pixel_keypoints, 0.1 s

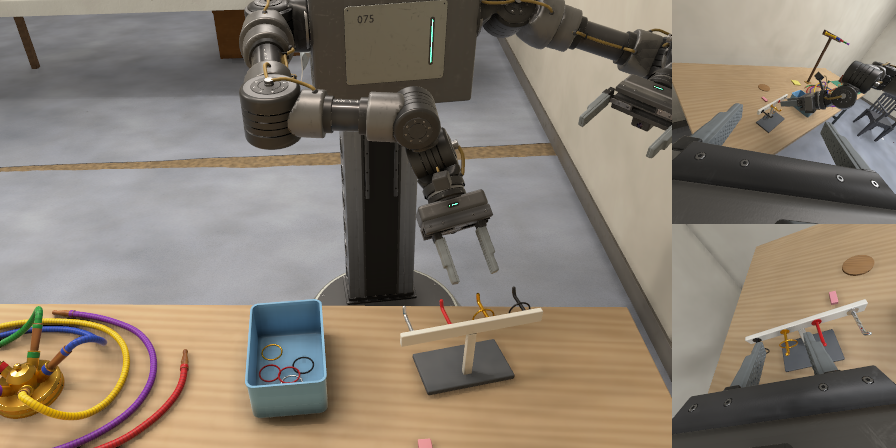R 217 74 936, 27 92 -28, -96 27 -4, 54. L 461 -148 964, -74 58 -34, -66 -50 56, 110. Camera 786, -5 -81 -58

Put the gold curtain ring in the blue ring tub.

R615466503662557501619577502 L819307500
